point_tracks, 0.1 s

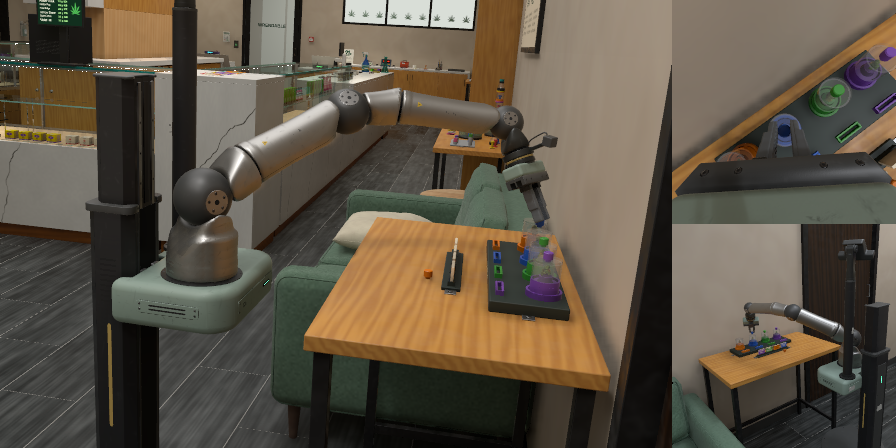R 455 -18 1598, 32 94 -11, -68 15 -72, 17. Base. Camera 488, 6 -97 -25
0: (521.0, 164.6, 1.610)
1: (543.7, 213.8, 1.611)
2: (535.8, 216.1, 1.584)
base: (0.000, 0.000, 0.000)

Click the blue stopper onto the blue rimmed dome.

0: (521.4, 165.4, 1.611)
1: (543.0, 215.0, 1.608)
2: (537.1, 216.7, 1.588)
